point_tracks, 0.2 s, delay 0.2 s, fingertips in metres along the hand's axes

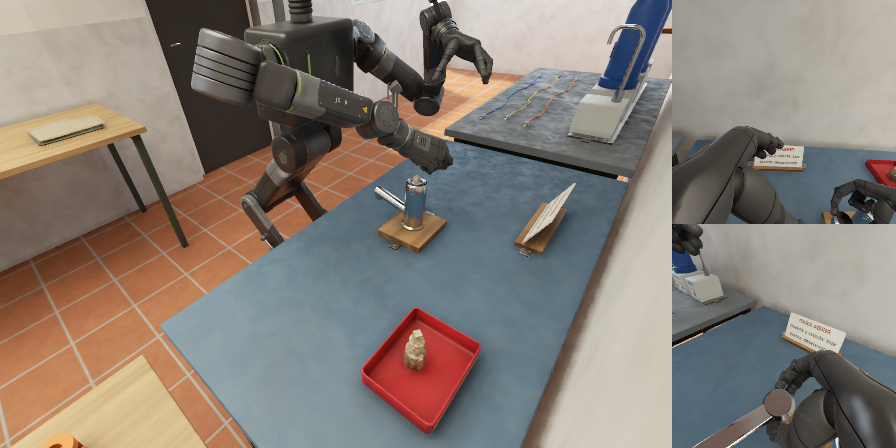R 234 -156 834, 25 29 92, 94 15 -30, 34, tips 14 23 124, 24 71 125, 7 72 125, -10 42 56, -21 41 51. L 314 -377 838, -25 96 -13, -86 -15 49, 96, tips 15 12 123, 21 -106 124, 4 -106 125, -13 -107 122, -28 -104 102. Base. Camera 546, -7 -80 -60
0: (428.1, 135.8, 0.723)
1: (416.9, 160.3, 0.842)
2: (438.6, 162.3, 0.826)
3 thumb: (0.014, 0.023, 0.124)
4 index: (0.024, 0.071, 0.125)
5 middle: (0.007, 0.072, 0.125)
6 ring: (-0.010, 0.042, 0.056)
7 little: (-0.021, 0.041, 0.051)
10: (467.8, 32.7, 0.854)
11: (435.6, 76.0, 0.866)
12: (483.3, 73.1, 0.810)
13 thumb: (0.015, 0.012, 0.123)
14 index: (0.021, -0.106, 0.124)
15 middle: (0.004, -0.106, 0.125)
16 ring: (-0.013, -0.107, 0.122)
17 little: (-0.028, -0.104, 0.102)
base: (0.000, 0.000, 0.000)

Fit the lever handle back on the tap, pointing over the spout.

0: (426.9, 128.8, 0.689)
1: (417.9, 155.9, 0.806)
2: (434.3, 157.1, 0.794)
3 thumb: (0.019, 0.057, 0.111)
4 index: (0.022, 0.053, 0.120)
5 middle: (0.006, 0.054, 0.119)
6 ring: (-0.010, 0.044, 0.055)
7 little: (-0.021, 0.042, 0.050)
10: (467.9, 32.6, 0.854)
11: (435.8, 75.9, 0.867)
12: (483.4, 72.9, 0.811)
